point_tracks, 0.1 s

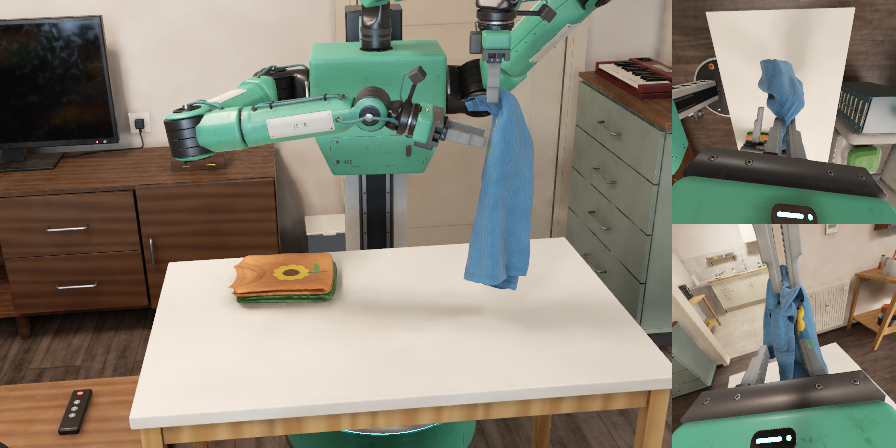R 269 -165 1520, 97 26 -1, -12 40 -91, 45. L 286 -236 1467, 3 92 39, -12 39 -91, 7. Base. Camera 1586, -3 -92 -39
0: (415.6, 119.7, 1.521)
1: (476.3, 130.7, 1.549)
2: (477.8, 141.1, 1.490)
10: (494.8, 27.1, 1.420)
11: (492.0, 95.6, 1.455)
12: (491.2, 92.0, 1.480)
base: (0.000, 0.000, 0.000)

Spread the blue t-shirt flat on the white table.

0: (421.8, 120.9, 1.520)
1: (482.5, 131.9, 1.548)
2: (484.1, 142.3, 1.488)
10: (494.7, 26.4, 1.420)
11: (492.0, 95.0, 1.454)
12: (491.2, 91.3, 1.479)
